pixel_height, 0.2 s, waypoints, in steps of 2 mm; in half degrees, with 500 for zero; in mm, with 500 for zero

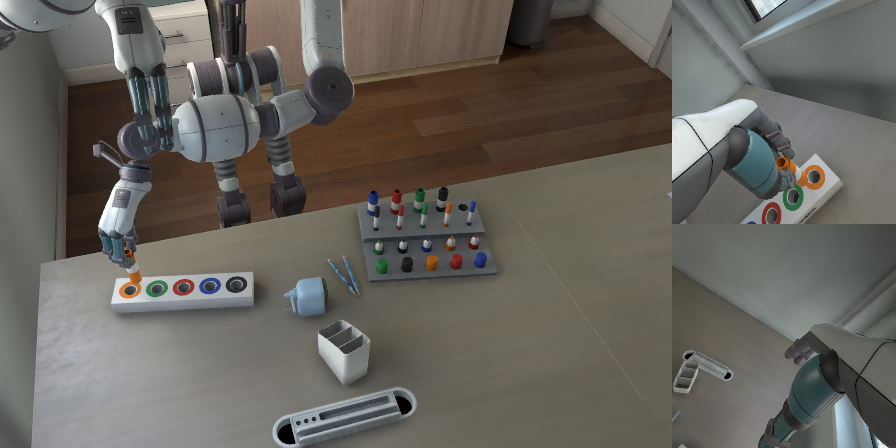R -266 566 810, 0 100 0, 25 0 -97, 119, tips 21 -14 152, 30 130 154, 6 130 155. L -448 1031 945, -1 100 -6, 17 7 98, 15, tips 21 -37 153, 34 -72 155, 8 -74 154. Camera 1932, 1 70 71, 100 -1 0

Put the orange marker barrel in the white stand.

R158111684500500500500 L125255447501501501485t502487496i499507498m500506498
